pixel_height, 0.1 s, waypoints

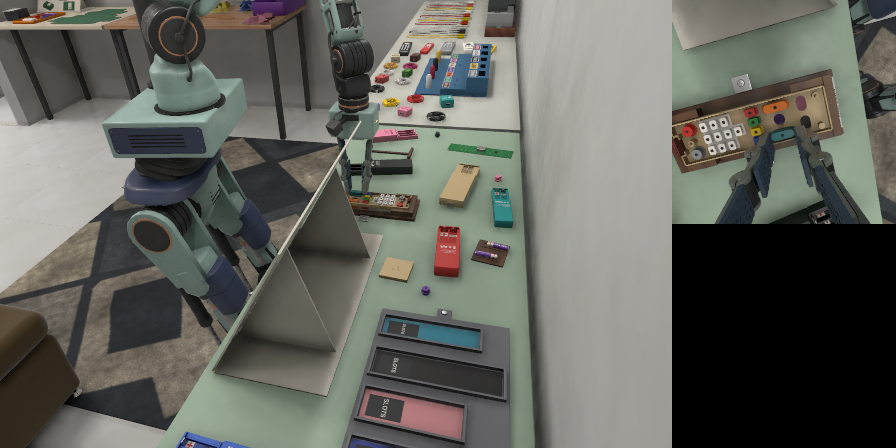R 14 541 963, -1 100 -1, -96 0 27, 27. Base. Camera 588, -3 56 83, 100 6 0

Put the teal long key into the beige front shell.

R356181048501500499510 B501500500
